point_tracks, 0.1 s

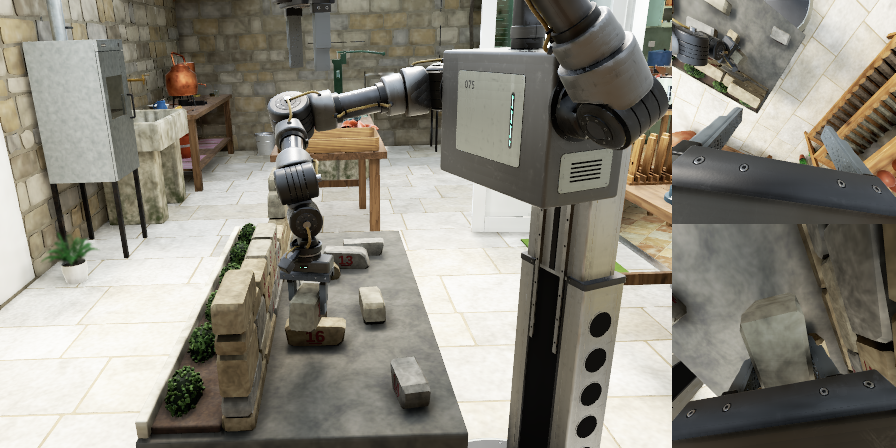R -61 185 1246, 3 95 31, -98 -4 22, 56. L -40 -235 801, 3 95 32, 35 29 -89, 110. Base. Camera 702, -3 -95 -32
0: (305.5, 256.0, 1.208)
1: (324.3, 307.3, 1.237)
2: (291.5, 304.7, 1.254)
10: (303.0, -31.7, 0.763)
11: (322.3, 61.0, 0.743)
12: (294.3, 58.5, 0.859)
base: (0.000, 0.000, 0.000)

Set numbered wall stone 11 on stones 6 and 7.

0: (305.5, 237.0, 1.268)
1: (321.1, 285.9, 1.299)
2: (294.6, 284.5, 1.311)
10: (304.4, -32.3, 0.763)
11: (323.6, 60.3, 0.743)
12: (295.5, 57.9, 0.859)
